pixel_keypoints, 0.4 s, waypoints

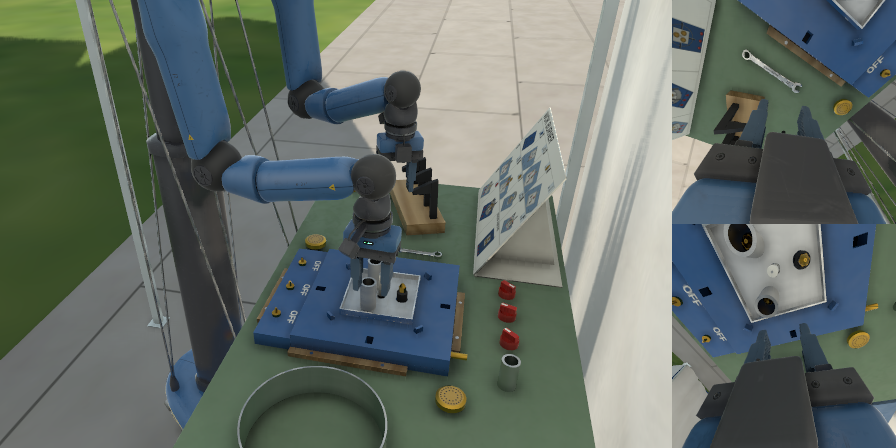R 66 112 1042, 2 86 52, 94 15 -29, 44. L 140 -87 1267, 1 86 52, -99 8 -10, 44. Base. Camera 768, -1 -85 -52

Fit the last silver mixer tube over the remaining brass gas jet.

R546613387528684403560708385 L563368500 B500500500
